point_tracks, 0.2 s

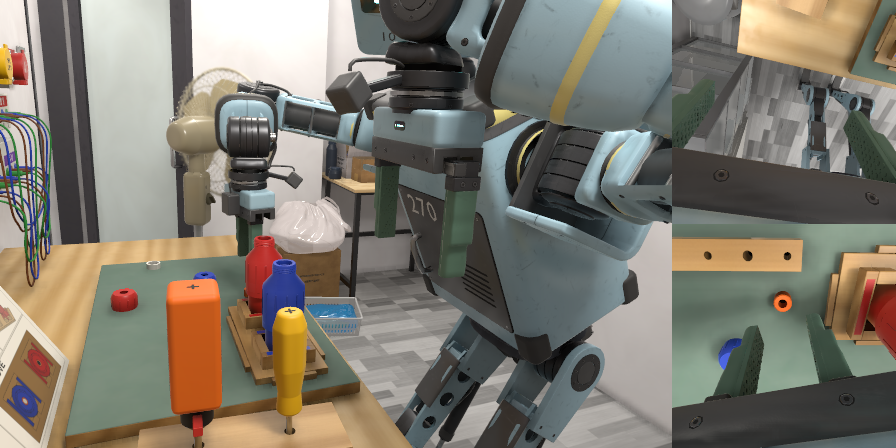R -158 53 878, -4 97 25, 57 23 -79, 38. L 74 17 451, -3 97 25, -37 -25 90, 110. Base. Camera 383, 5 -97 -25
0: (247.7, 186.9, 0.848)
1: (241.4, 247.7, 0.901)
2: (255.1, 256.4, 0.856)
10: (424.1, 109.1, 0.421)
11: (382.3, 223.5, 0.510)
12: (454.7, 263.3, 0.393)
base: (0.000, 0.000, 0.000)

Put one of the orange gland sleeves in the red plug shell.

0: (247.8, 206.3, 0.858)
1: (240.0, 265.5, 0.909)
2: (256.7, 274.4, 0.868)
10: (424.1, 109.2, 0.421)
11: (382.4, 223.6, 0.510)
12: (454.8, 263.4, 0.393)
